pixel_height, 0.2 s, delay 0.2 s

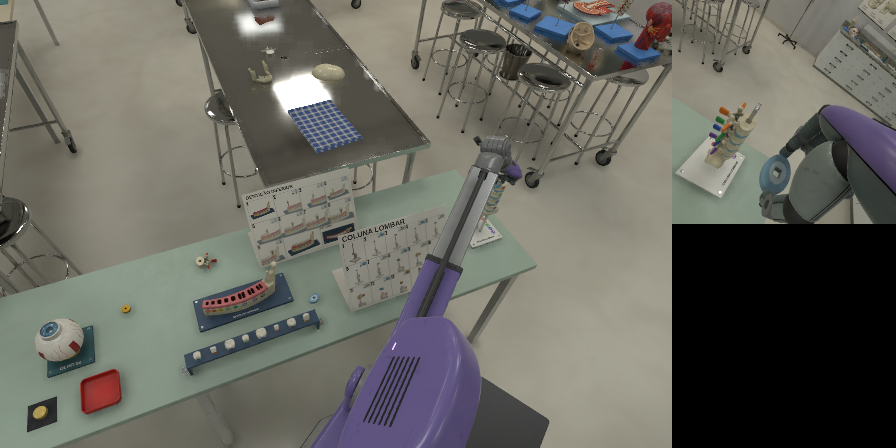R 572 996 1040, -6 100 7, 93 3 36, 21, tips 15 16 122, 15 73 123, 7 32 73, -8 29 66, -17 31 58. Base. Camera 1390, 2 76 65, 100 -3 0

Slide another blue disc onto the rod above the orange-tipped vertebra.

R496181393500500500485t501508499i501492499m500500500r500500499l500500502 B448433496
